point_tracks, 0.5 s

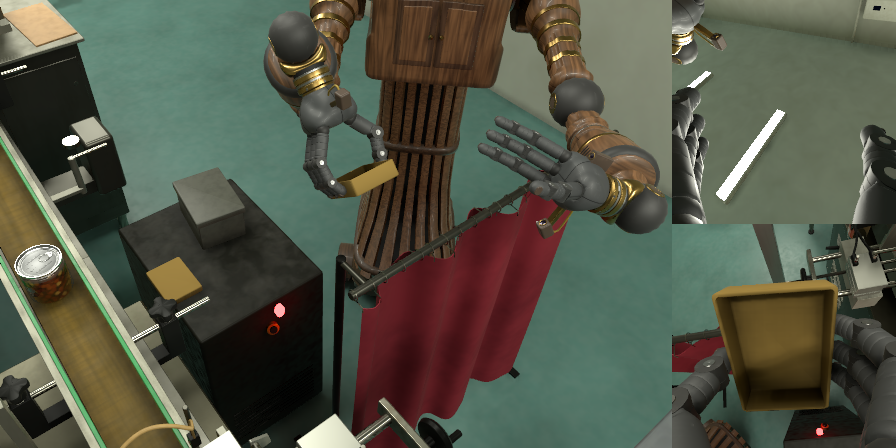R 33 -78 971, 42 89 16, -83 45 -34, 76, tips 0 -50 145, 23 44 147, 0 44 147, -23 44 147. L 246 -86 829, -89 -27 -36, 16 56 -81, 126, tips 0 76 145, 23 -74 147, 0 -74 147, -23 -74 147. Camera 1171, 2 -70 -71
0: (323.8, 104.4, 0.951)
1: (379.9, 161.5, 0.987)
2: (330.7, 187.1, 0.954)
3: (0.000, -0.050, 0.145)
4: (0.023, 0.044, 0.147)
5: (0.000, 0.044, 0.147)
6: (-0.023, 0.044, 0.147)
10: (581.8, 185.8, 0.873)
11: (539.4, 187.5, 0.770)
12: (495.8, 136.3, 0.889)
13: (0.000, 0.076, 0.145)
14: (0.023, -0.074, 0.147)
15: (0.000, -0.074, 0.147)
16: (-0.023, -0.074, 0.147)

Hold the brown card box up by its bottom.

0: (386.0, 85.8, 0.869)
1: (450.3, 140.1, 0.902)
2: (405.3, 171.0, 0.900)
3: (0.000, -0.040, 0.145)
4: (0.023, 0.039, 0.147)
5: (0.000, 0.038, 0.147)
6: (-0.023, 0.038, 0.147)
10: (605.9, 192.0, 0.905)
11: (549.8, 184.9, 0.822)
12: (519.4, 151.0, 0.954)
